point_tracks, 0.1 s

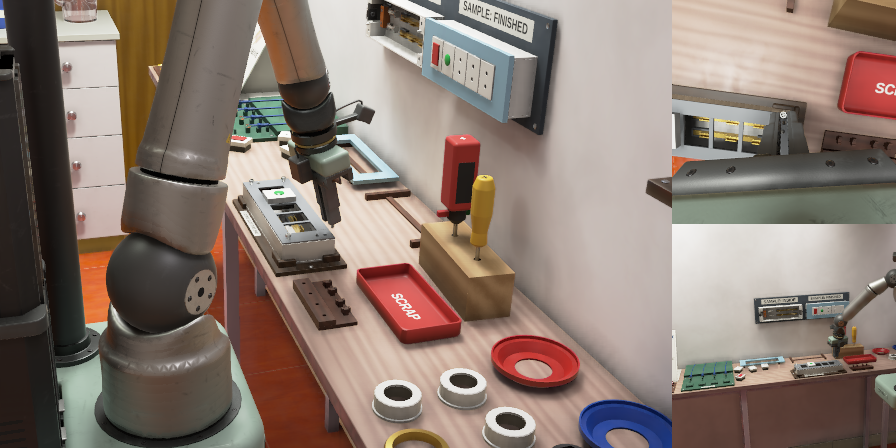R -8 -15 1371, 17 85 50, 52 35 -78, 8. Base. Camera 619, 3 -92 -40
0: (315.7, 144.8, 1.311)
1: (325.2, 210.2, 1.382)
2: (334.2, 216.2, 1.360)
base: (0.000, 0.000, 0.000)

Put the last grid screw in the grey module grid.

0: (293.6, 149.7, 1.304)
1: (320.0, 210.4, 1.374)
2: (325.0, 215.1, 1.358)
